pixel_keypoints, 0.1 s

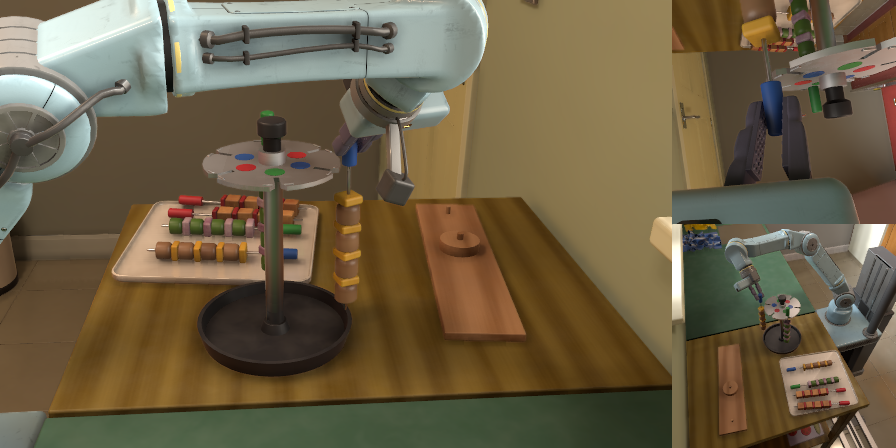R 12 -85 762, -36 38 85, -87 18 -45, 14. Base. Camera 510, 2 -91 -42

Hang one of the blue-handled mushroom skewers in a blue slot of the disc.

R538288511501377506484381514 B500500500
